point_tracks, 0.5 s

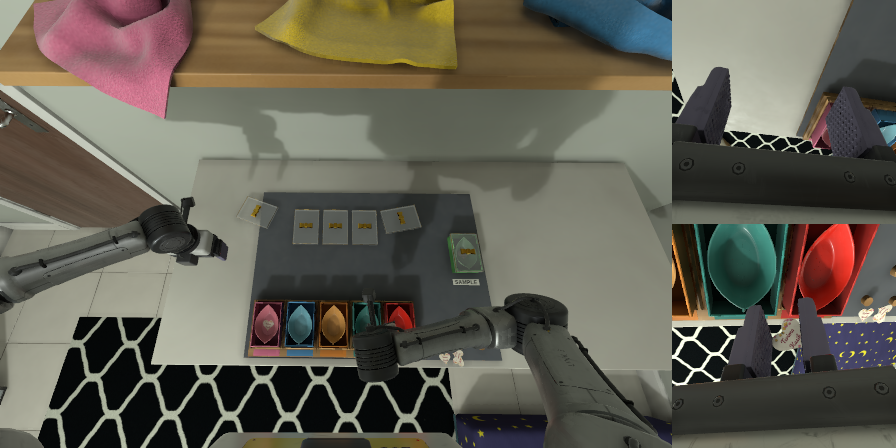R 109 269 637, 22 20 95, 91 -38 -13, 25. L -335 73 674, 0 37 93, 100 1 0, 81. Base. Head 0 69. Camera 822, 0 -36 -93
0: (376.1, 345.6, 0.523)
1: (371.1, 336.7, 0.640)
2: (388.5, 330.6, 0.634)
10: (179.5, 236.7, 0.563)
11: (224.6, 251.6, 0.675)
12: (185.5, 251.2, 0.674)
base: (0.000, 0.000, 0.000)
head: (0.001, 1.199)

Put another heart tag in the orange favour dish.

0: (326.6, 340.0, 0.550)
1: (336.1, 318.0, 0.670)
2: (350.7, 327.3, 0.656)
10: (179.7, 236.3, 0.563)
11: (224.8, 251.2, 0.675)
12: (185.9, 250.9, 0.675)
head: (0.003, 1.199)
